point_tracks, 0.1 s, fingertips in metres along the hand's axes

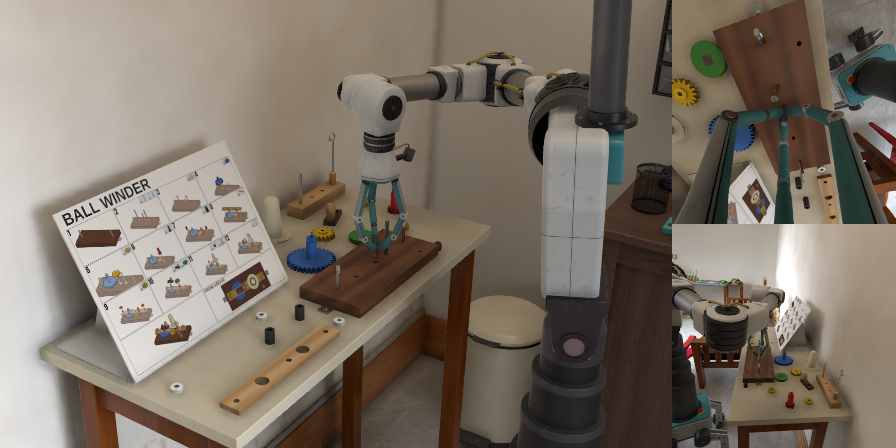R 81 39 1802, 0 90 43, 19 42 -89, 4, tips 0 -7 199, 8 4 199, -8 4 200. Base. Camera 869, 1 -90 -43
0: (377.1, 187.2, 1.750)
1: (374.4, 240.3, 1.812)
2: (377.0, 245.5, 1.791)
3 thumb: (0.000, -0.007, 0.199)
4 index: (0.008, 0.004, 0.199)
5 middle: (-0.008, 0.004, 0.200)
base: (0.000, 0.000, 0.000)

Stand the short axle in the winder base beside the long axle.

0: (375.7, 187.7, 1.751)
1: (373.2, 241.2, 1.811)
2: (375.5, 245.6, 1.793)
3 thumb: (0.000, -0.003, 0.198)
4 index: (0.000, 0.001, 0.197)
5 middle: (0.001, -0.001, 0.197)
